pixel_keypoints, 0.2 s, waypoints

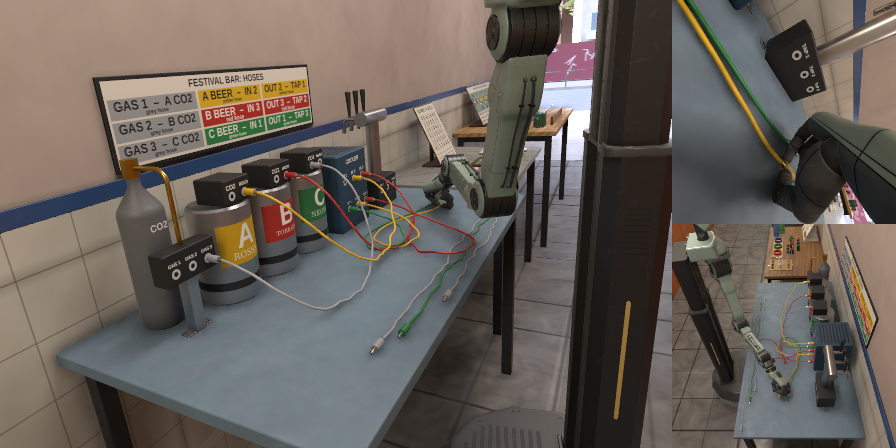R 396 -64 1728, 43 66 62, -57 -33 75, 2, tips 20 41 127, 24 70 130, 8 53 77, -13 50 68. Base. Camera 1309, -9 -95 -31

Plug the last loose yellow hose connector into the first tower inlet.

R594431495606465499604464494t505521489i505479487m500500499r500500499 B500500500
